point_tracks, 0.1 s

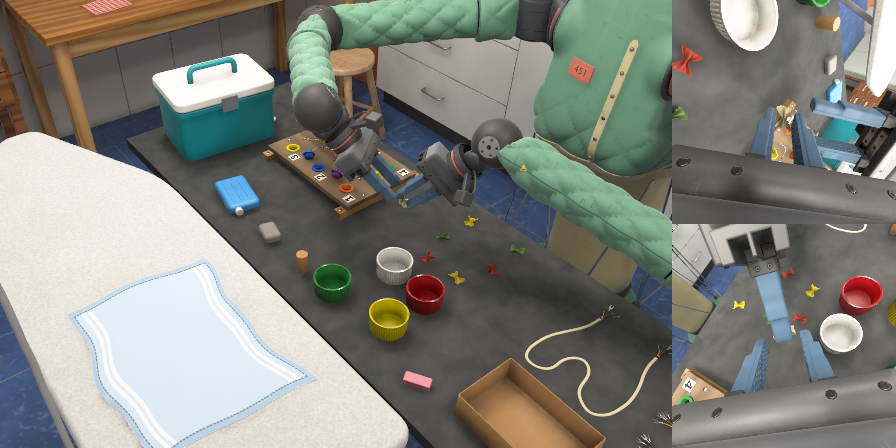R 106 -71 1226, 67 67 32, -27 62 -74, 37. L 137 -51 1232, -68 42 60, -69 -65 -32, 19. Camera 871, 1 -77 -64
0: (348.6, 141.6, 1.188)
1: (393.3, 177.7, 1.247)
2: (387.1, 194.9, 1.205)
10: (455.8, 166.9, 1.160)
11: (399.7, 189.8, 1.225)
12: (413.0, 203.5, 1.238)

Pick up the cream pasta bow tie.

0: (348.5, 141.6, 1.188)
1: (393.3, 177.6, 1.247)
2: (387.1, 194.8, 1.205)
10: (455.8, 167.5, 1.160)
11: (399.5, 189.7, 1.226)
12: (412.1, 203.2, 1.238)
